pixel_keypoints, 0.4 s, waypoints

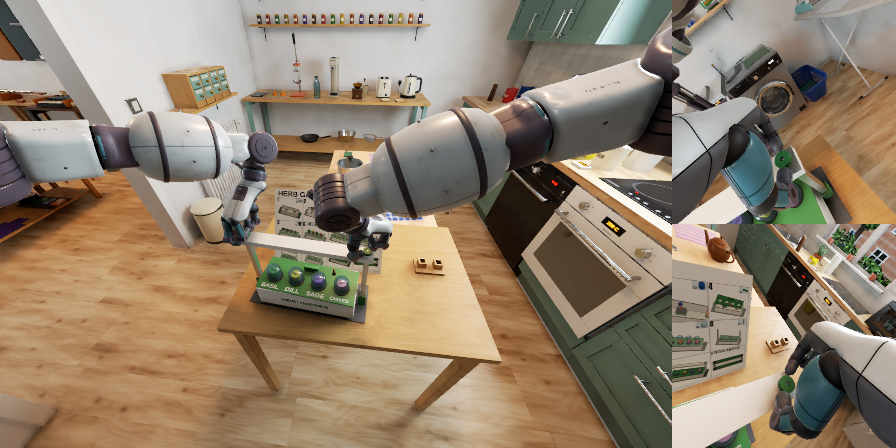R 88 81 608, 0 76 65, 85 -34 40, 17, tips 24 32 133, 26 83 135, 9 55 84. L -261 37 660, -1 76 65, 26 -63 73, 16, tips 24 -32 133, 25 -83 136, 9 -54 86. Base. Camera 713, 0 -76 -65

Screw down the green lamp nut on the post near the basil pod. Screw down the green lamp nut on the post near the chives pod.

R537490500532547494531535506t500501500i499500500m500500507 L400465504408509504414522502t500500500i500500500m500500506 B500500500
